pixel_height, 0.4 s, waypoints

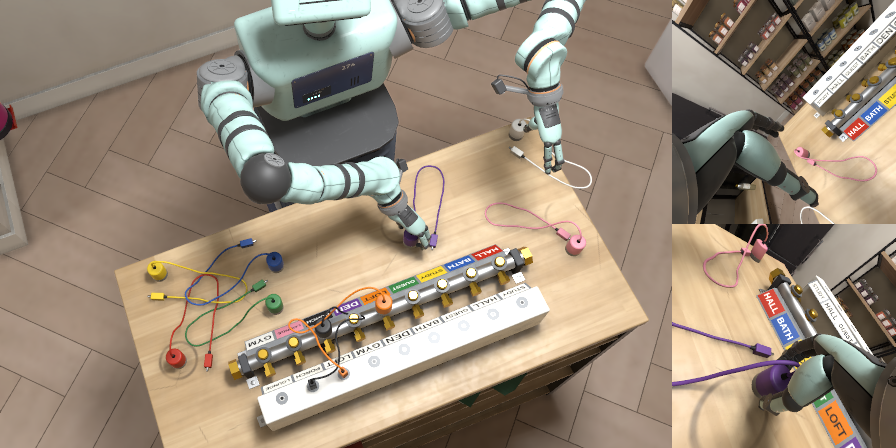R 106 1532 623, -1 100 0, 72 1 -70, 46, tips 13 7 105, 20 66 105, 5 66 105. L 348 1294 706, 0 100 0, -37 0 93, 81, tips 13 10 103, 18 -89 104, 3 -90 105. Base. Camera 1572, -4 92 39, 100 4 0

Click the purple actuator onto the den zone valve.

R411235033500500499487t500506500i500492500m500492500 L538148278500500500500 B501501500
